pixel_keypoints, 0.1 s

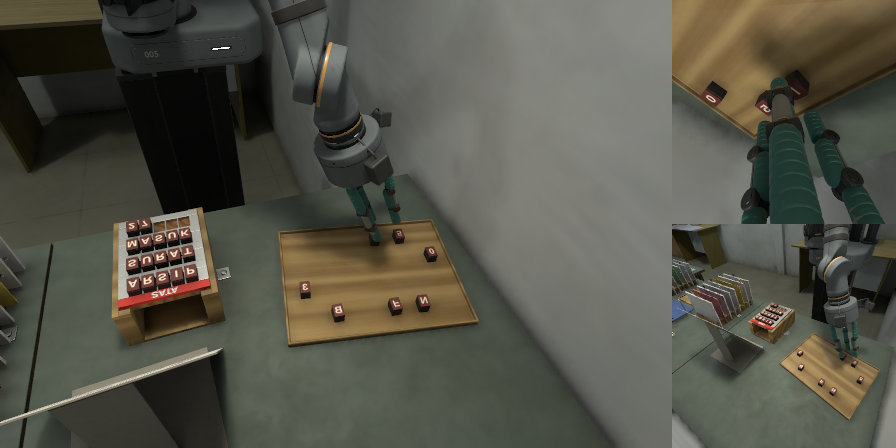R 79 -4 726, 33 63 70, -93 33 15, 39. Camera 562, 5 -70 -71

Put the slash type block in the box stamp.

R524423500559487499528503499
